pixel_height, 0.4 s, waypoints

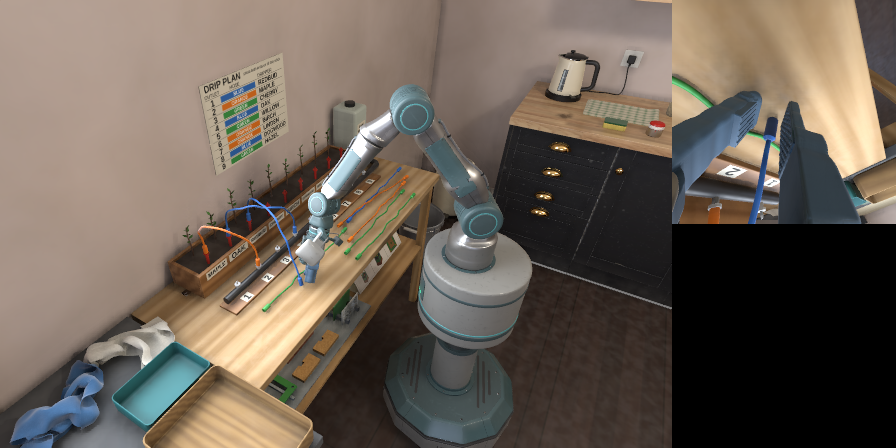R -91 973 1019, -20 92 -33, 12 -31 -94, 24. Base. Camera 1001, -1 60 80, 100 1 0

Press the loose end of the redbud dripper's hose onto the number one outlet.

R302280021501491501494 B500500500
